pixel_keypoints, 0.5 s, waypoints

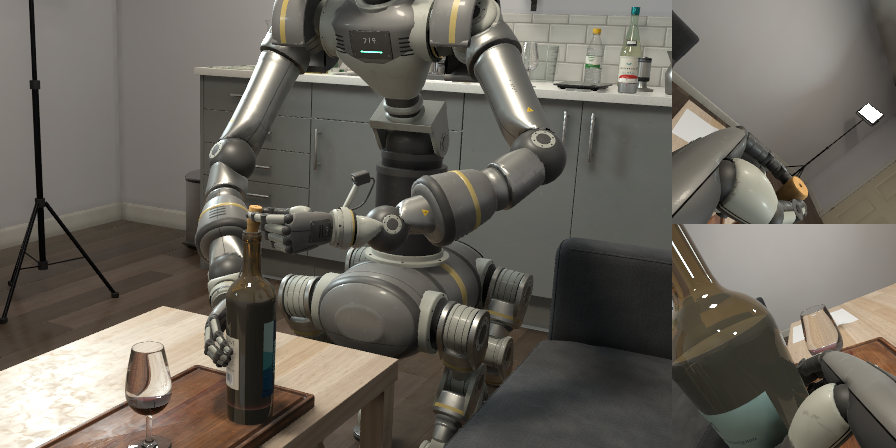R -142 195 1378, 64 57 -51, -69 14 -71, 72, tips 13 -4 104, 18 81 105, 3 80 105, -10 79 102, -23 76 91. L -120 -15 1320, -91 -17 37, 40 -21 89, 8, tips 13 -24 104, 13 -52 105, 5 -38 53, -9 -36 47, -18 -35 43. Camera 641, 3 -97 -22

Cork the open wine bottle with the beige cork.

R369611500429672496393688504t500515501i500492501m500497500r500497500l500500500 L490497500422489499416493505t500487496i502512496m500500501r500500500l501501500
